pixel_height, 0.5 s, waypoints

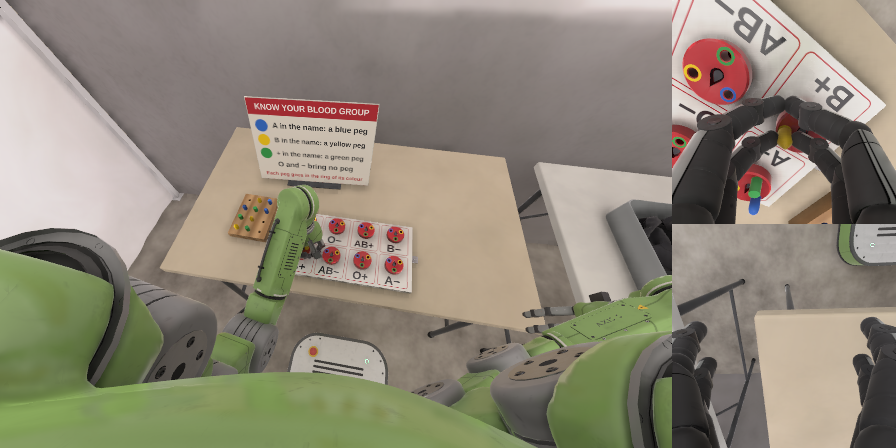R 558 657 86, 0 100 0, -99 0 16, 126, tips 18 -74 147, 18 74 147, -18 74 147, -18 -74 147. L -86 713 319, 0 100 0, -90 0 -44, 0, tips 18 7 146, 18 -6 146, -18 -12 147, -18 14 147. Base. Camera 767, 0 87 50, 100 0 0

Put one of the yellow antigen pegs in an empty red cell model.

R561326110 L308250049t500502500i500499500m500503498r500497499 B500500500
